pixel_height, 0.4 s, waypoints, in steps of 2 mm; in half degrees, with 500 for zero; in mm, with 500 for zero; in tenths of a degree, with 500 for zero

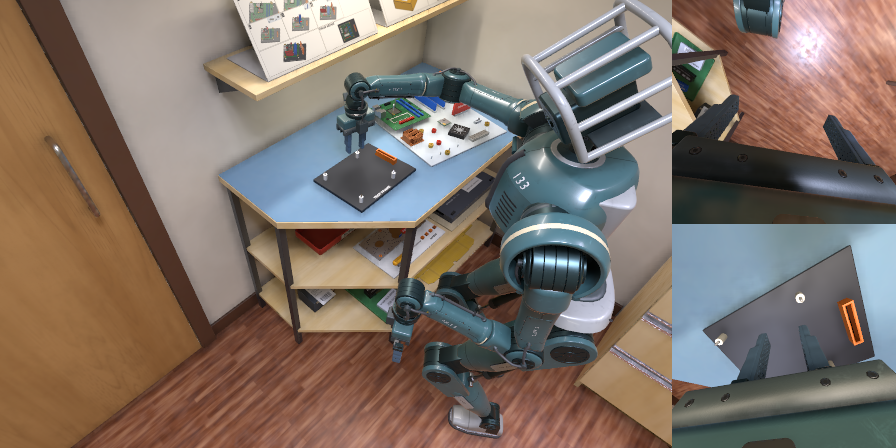R 48 807 1092, -1 100 1, 86 0 52, 38. L 158 1027 541, 0 100 0, -31 0 -95, 110. Base. Camera 1697, -1 73 68, 100 2 0

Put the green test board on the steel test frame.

R386129441500499500501 L400337335
